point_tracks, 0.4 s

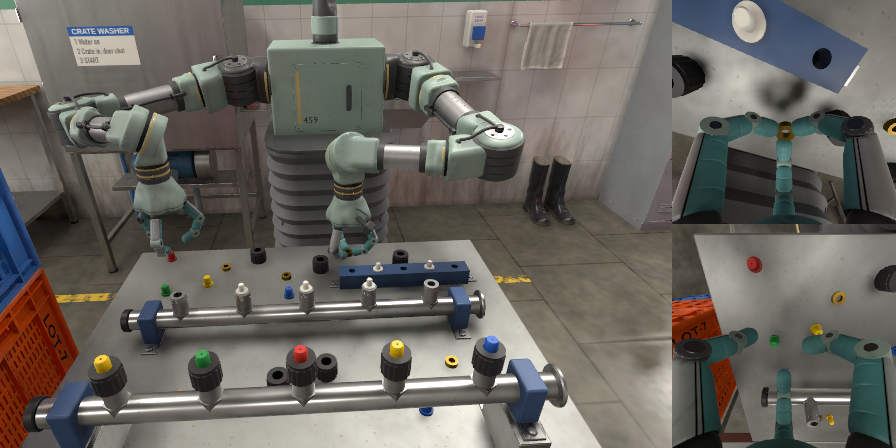R -335 44 862, 1 87 50, 89 22 -40, 51, tips 0 -41 144, 26 15 133, -25 14 133. L 28 69 955, 1 87 49, -57 41 -72, 15, tips 0 18 131, 13 -8 131, -12 -7 132. Base. Camera 549, -1 -87 -49
0: (157.6, 191.4, 0.802)
1: (158.0, 240.7, 0.876)
2: (183.5, 248.9, 0.848)
3: (0.000, -0.041, 0.144)
4: (0.026, 0.015, 0.133)
5: (-0.025, 0.014, 0.133)
10: (347.3, 206.2, 0.896)
11: (342.9, 257.3, 0.942)
12: (351.4, 250.1, 0.967)
13: (0.000, 0.018, 0.131)
14: (0.013, -0.008, 0.131)
15: (-0.012, -0.007, 0.132)
base: (0.000, 0.000, 0.000)

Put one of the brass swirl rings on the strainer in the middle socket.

0: (156.6, 197.6, 0.904)
1: (159.6, 242.3, 0.975)
2: (177.6, 247.9, 0.952)
3: (0.000, -0.028, 0.135)
4: (0.022, 0.013, 0.133)
5: (-0.022, 0.012, 0.132)
10: (329.9, 193.0, 0.780)
11: (328.2, 250.3, 0.831)
12: (334.0, 245.7, 0.846)
13: (0.000, 0.012, 0.128)
14: (0.004, -0.003, 0.125)
15: (-0.004, -0.002, 0.126)
